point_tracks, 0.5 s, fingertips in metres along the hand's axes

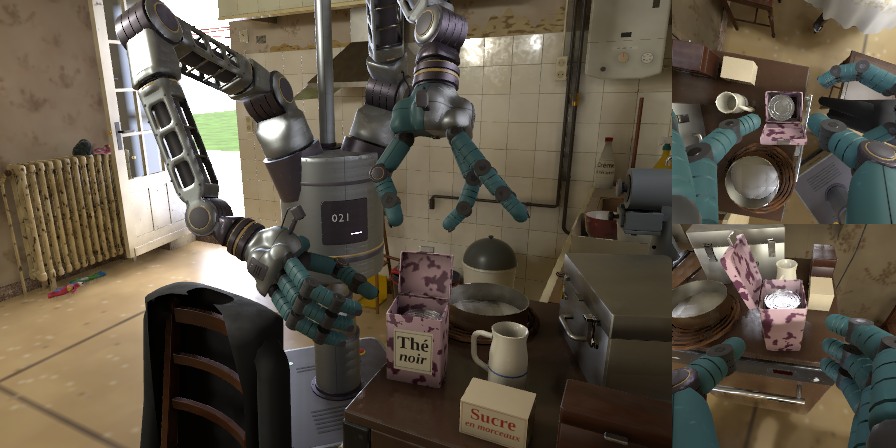R 34 154 972, 85 48 -21, -37 26 -89, 116, tips 0 -73 232, 37 71 235, 0 71 235, -37 71 235. L 156 -17 904, -11 99 -12, -94 -7 34, 69, tips 0 50 232, 37 -159 211, 0 -48 235, -37 -164 207. Camera 539, -3 -96 -27
0: (300.3, 271.6, 0.997)
1: (363.6, 289.7, 1.033)
2: (339.8, 318.2, 0.912)
3 thumb: (0.000, -0.073, 0.232)
4 index: (0.037, 0.071, 0.235)
5 middle: (0.000, 0.071, 0.235)
6 ring: (-0.037, 0.071, 0.235)
10: (428.4, 148.2, 0.918)
11: (397.7, 211.7, 0.920)
12: (447.5, 214.8, 0.889)
13 thumb: (0.000, 0.050, 0.232)
14 index: (0.037, -0.159, 0.211)
15 middle: (0.000, -0.048, 0.235)
16 ring: (-0.037, -0.164, 0.207)

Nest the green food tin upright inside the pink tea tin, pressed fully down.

done
